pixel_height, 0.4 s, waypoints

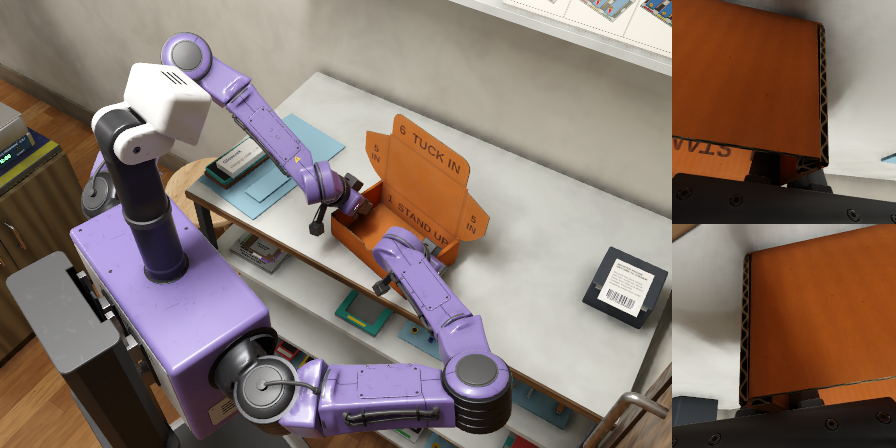R 208 1100 794, 46 79 41, -66 0 75, 13. L 60 1096 964, 46 79 41, -66 0 75, 13. Base. Camera 1131, 0 77 64, 100 0 0

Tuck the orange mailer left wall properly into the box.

R435267030500500499495 L361209017500500500499
